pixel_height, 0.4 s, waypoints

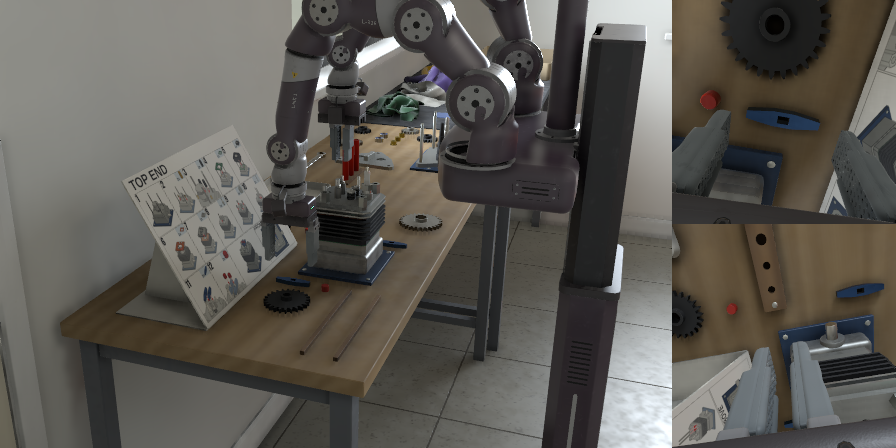R 15 493 1690, 0 100 -1, 94 -1 -34, 16. L -87 629 1440, 1 100 0, -94 1 34, 80. Base. Camera 694, 0 36 93, 100 0 0

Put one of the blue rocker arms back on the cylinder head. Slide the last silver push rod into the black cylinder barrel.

R356164133501500500500 L290254066500500500500 B500500500
